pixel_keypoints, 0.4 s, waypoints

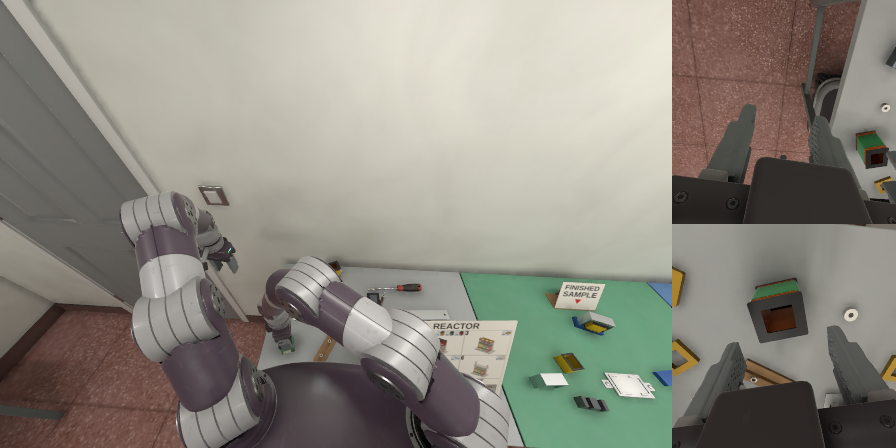R -166 369 756, 1 70 72, -21 -70 68, 76. L -387 154 795, 0 70 71, 99 11 -11, 50. Base. Camera 905, 0 -70 -71

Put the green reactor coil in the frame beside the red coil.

R441643502448687502445643501 L378531500 B500500500
